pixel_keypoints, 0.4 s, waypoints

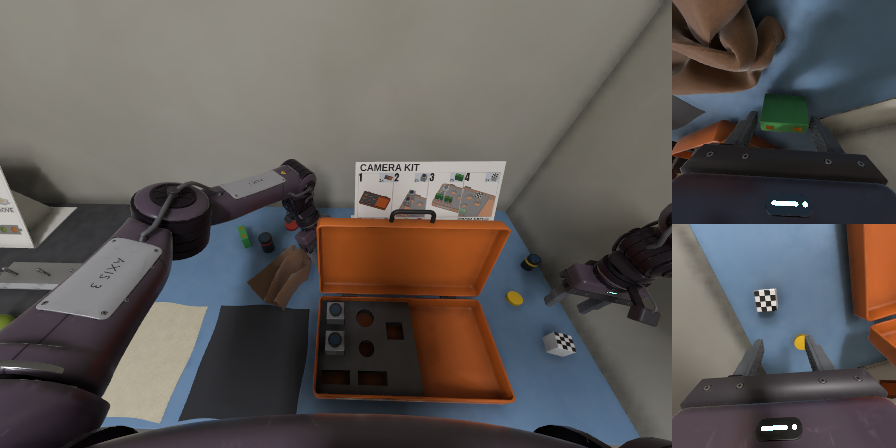R 528 182 554, 0 66 75, -97 -19 17, 58. L -21 100 736, 39 80 45, 62 -59 51, 75. Base. Head 0 49. Camera 662, 0 -66 -75

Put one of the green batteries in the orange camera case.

R773579500 L475500500498539487486557513 B500500500 E500500
